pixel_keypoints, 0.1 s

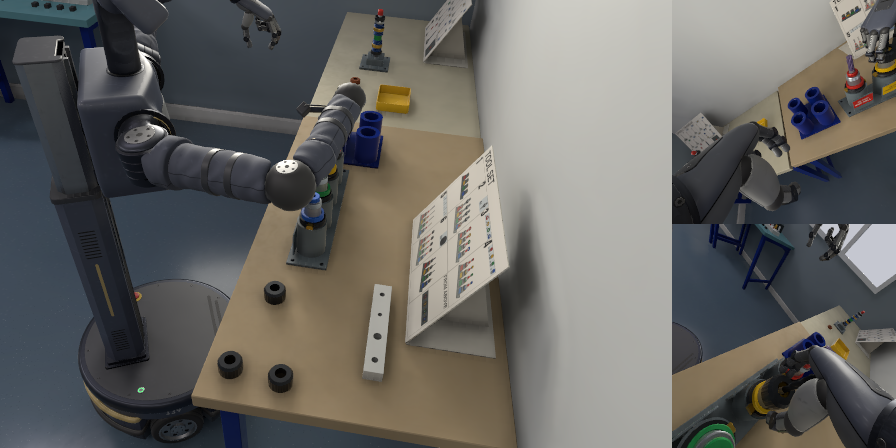R -24 -193 1404, -6 77 64, -27 -63 73, 57, tips 15 11 124, 24 83 126, 7 83 126, -10 40 66, -21 39 60. L -221 -528 1584, -6 76 65, -100 -1 -8, 46, tips 15 -16 124, 24 -77 125, 6 -78 125, -10 -40 66, -21 -39 59. Base. Camera 937, 6 -76 -65

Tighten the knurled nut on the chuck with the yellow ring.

R492326501501398504479377498t500500500i500500500m500501500l500500500 L423168500411230500436231501t500500500i500500500m500500500l501500500
